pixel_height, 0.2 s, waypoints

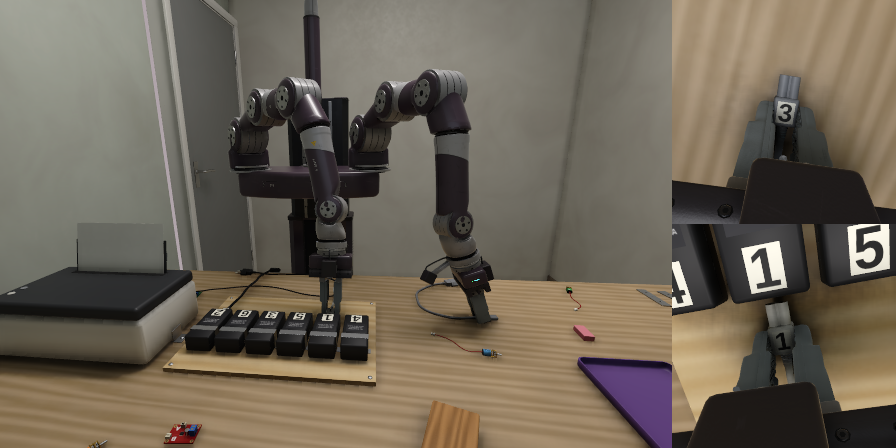R -17 365 669, -2 98 -21, -99 0 11, 18. L 319 380 661, 34 94 -2, -5 -1 -100, 18. Base. Camera 396, 0 24 97, 100 2 0

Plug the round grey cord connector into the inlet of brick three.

R330307031500500500482 L480314014500500500482 B500500500
